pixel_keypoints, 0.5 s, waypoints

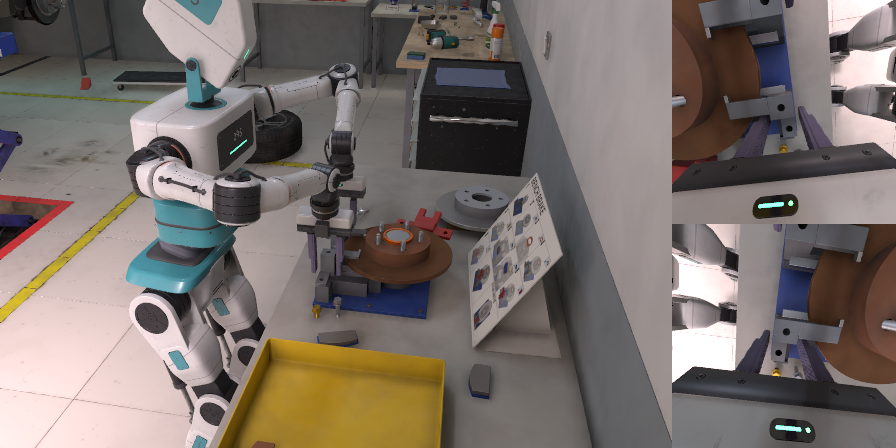R -23 110 1569, 2 83 55, 98 9 -17, 52. L 10 29 1721, -2 93 38, -98 -9 16, 53. Base. Camera 909, 0 -88 -47

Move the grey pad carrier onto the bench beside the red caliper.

R489503499481561498498564501 L504452500494513499511515501
